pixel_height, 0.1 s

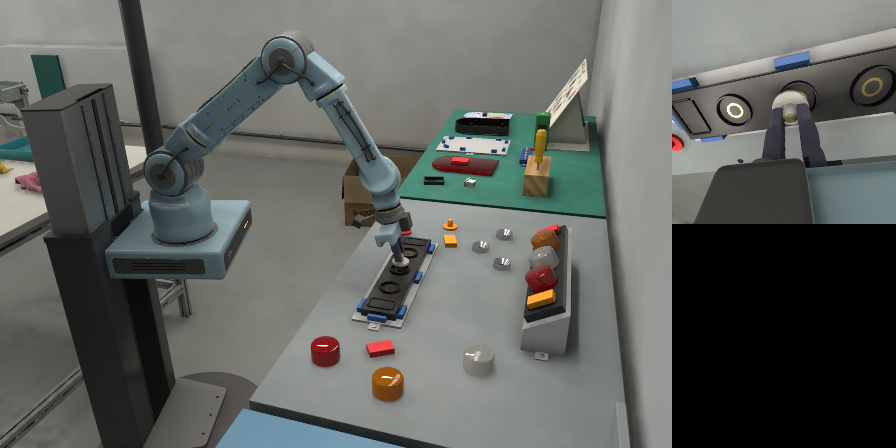R 124 657 1228, 23 97 -8, -34 0 -94, 14. Base. Camera 719, -2 42 91, 100 4 0

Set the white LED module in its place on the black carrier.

R398254060500501500496 B500500500
